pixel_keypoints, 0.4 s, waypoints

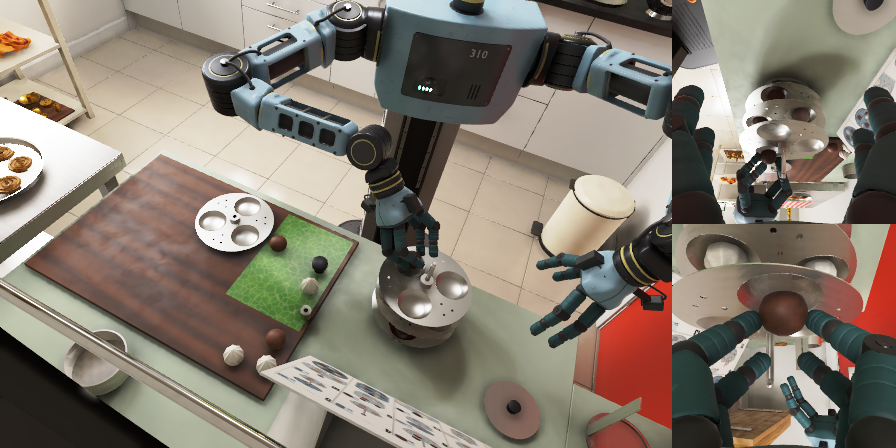R 153 60 794, 43 87 24, 72 -49 49, 30, tips 18 -23 131, 19 23 131, -19 19 130, -19 -19 130. L 351 126 707, -43 47 77, -37 69 -63, 112, tips 19 66 131, 19 -66 131, -19 -66 131, -19 66 131. Base. Camera 776, 9 -65 -76

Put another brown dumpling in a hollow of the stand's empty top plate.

R554461501575554506586539496t500502499i500496499m500500500r500500500 L779570500 B500500500
